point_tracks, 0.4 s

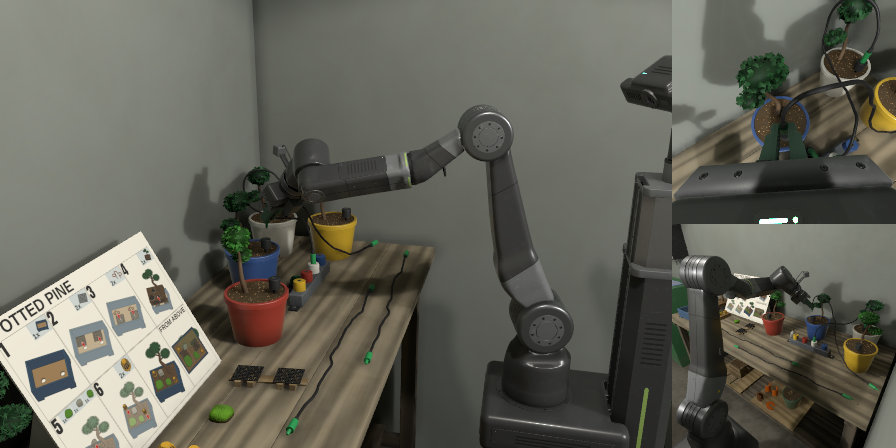R -159 -20 1626, -48 52 70, 72 -23 66, 11. Base. Camera 692, -1 -95 -32
0: (289.9, 186.4, 1.541)
1: (262.4, 216.2, 1.616)
2: (272.8, 213.3, 1.636)
base: (0.000, 0.000, 0.000)

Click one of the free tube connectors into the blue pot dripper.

0: (289.5, 188.0, 1.544)
1: (264.1, 217.2, 1.622)
2: (270.7, 215.3, 1.635)
